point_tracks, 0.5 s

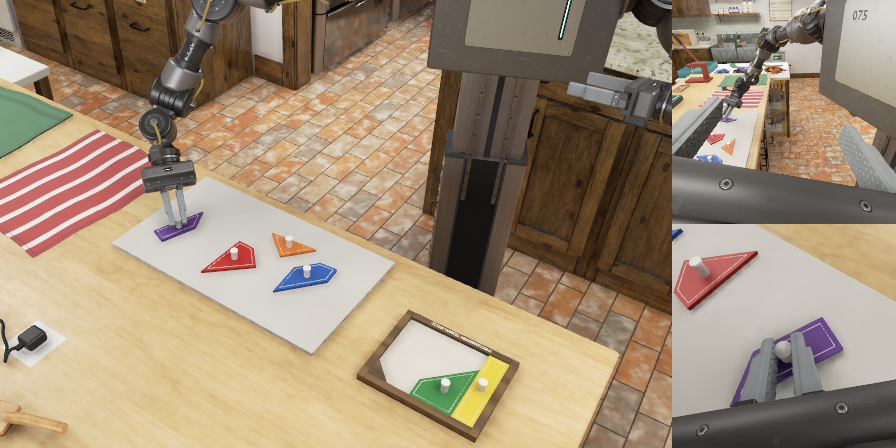R -340 -10 1522, 23 96 -13, -94 19 -28, 15. L 426 -239 1207, -83 -32 46, 55 -30 78, 110. Camera 1006, 3 -77 -64
0: (165.6, 165.4, 1.537)
1: (184.8, 217.1, 1.526)
2: (168.7, 220.1, 1.517)
10: (657.6, 100.2, 1.152)
11: (594.8, 77.8, 1.258)
12: (573.7, 89.0, 1.157)

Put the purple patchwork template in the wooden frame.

0: (165.6, 157.9, 1.523)
1: (181.5, 210.7, 1.510)
2: (172.0, 212.4, 1.504)
10: (657.7, 100.3, 1.152)
11: (594.9, 77.9, 1.258)
12: (573.8, 89.0, 1.157)
